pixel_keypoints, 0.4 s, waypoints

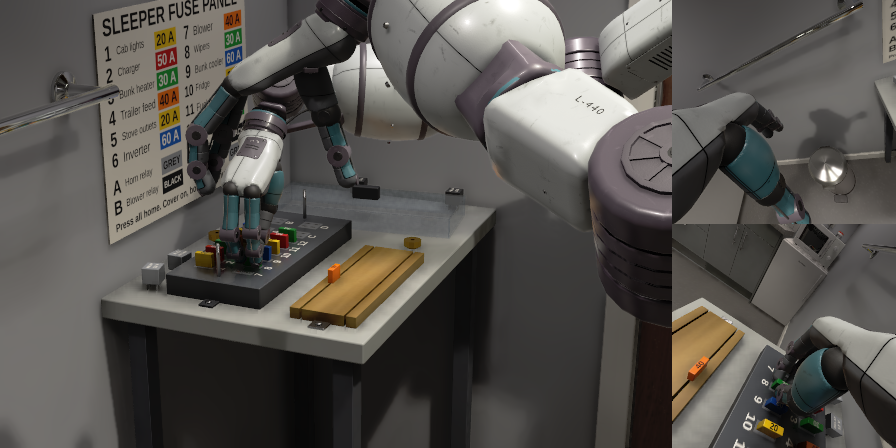R -119 38 1591, -4 97 24, -39 21 -90, 2, tips 22 48 152, 34 71 154, 9 71 154. L -61 -53 1153, 1 95 31, 100 -1 0, 119, tips 21 13 152, 30 -130 154, 6 -130 154. Base. Camera 1408, -1 -95 -31

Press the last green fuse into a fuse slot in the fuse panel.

R418416501420536501412542499t500499500i500502500m501501500 L437245500507417500373419500 B500500499
